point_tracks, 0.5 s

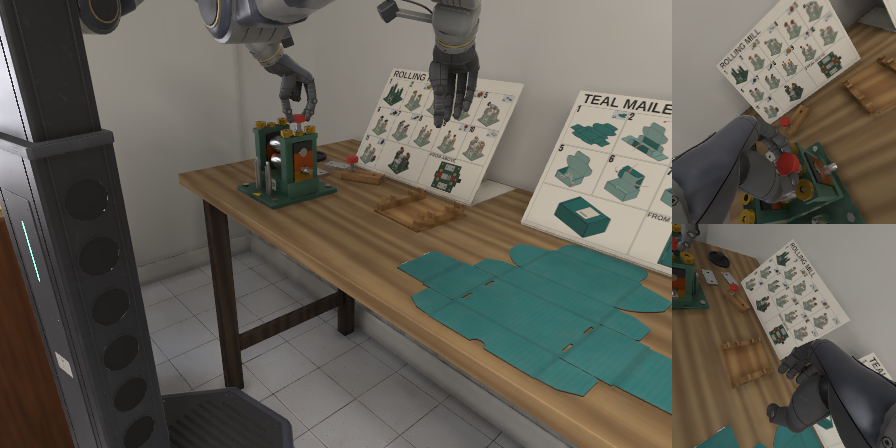R 183 -190 827, 0 91 41, 27 -39 88, 44, tips 15 17 124, 22 76 126, 4 76 126, -13 76 121, -27 78 109. L -86 -245 1064, -1 91 41, -76 26 -60, 24, tips 16 -27 124, 23 -66 125, 6 -66 125, -10 -41 57, -21 -40 52. Base. Camera 411, 0 -91 -41
0: (445.8, 41.9, 0.778)
1: (437.6, 118.5, 0.799)
2: (440.4, 111.6, 0.855)
3: (0.015, 0.017, 0.124)
4: (0.022, 0.076, 0.126)
5: (0.004, 0.076, 0.126)
6: (-0.013, 0.076, 0.121)
7: (-0.027, 0.078, 0.109)
10: (295.7, 58.8, 1.015)
11: (289.1, 116.0, 1.050)
12: (304.8, 113.6, 1.077)
13: (0.016, -0.027, 0.124)
14: (0.023, -0.066, 0.125)
15: (0.006, -0.066, 0.125)
16: (-0.010, -0.041, 0.057)
17: (-0.021, -0.040, 0.052)
base: (0.000, 0.000, 0.000)

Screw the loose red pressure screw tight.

0: (446.1, 41.9, 0.778)
1: (437.9, 118.6, 0.799)
2: (440.7, 111.6, 0.855)
4: (0.021, 0.077, 0.126)
10: (295.7, 58.8, 1.015)
11: (290.6, 114.7, 1.065)
12: (303.4, 115.0, 1.063)
13: (0.015, -0.041, 0.120)
14: (0.022, -0.059, 0.124)
15: (0.006, -0.062, 0.123)
16: (-0.010, -0.042, 0.056)
17: (-0.022, -0.042, 0.051)
